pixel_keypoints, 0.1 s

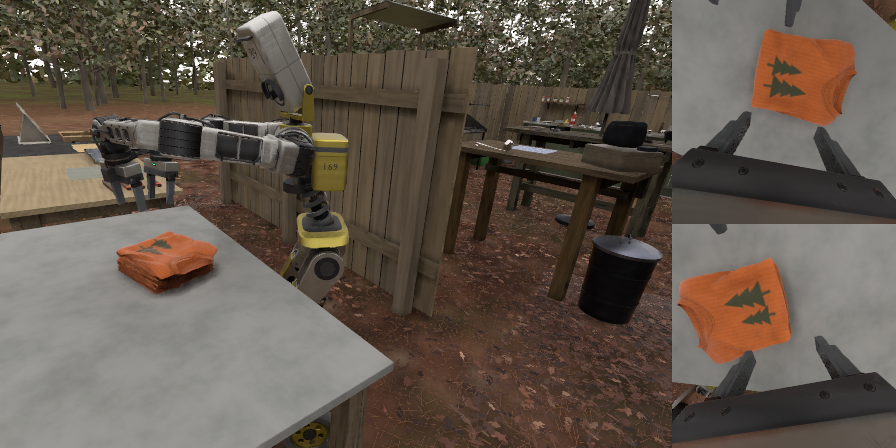R -566 -86 1189, -13 96 23, -85 -23 48, 83. L -575 -58 1034, 1 89 46, 86 23 -46, 88. Base. Camera 1347, 6 -93 -35

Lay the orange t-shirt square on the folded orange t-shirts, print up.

R326397496337459494315448498 L293397478320466480291455479 B500500500
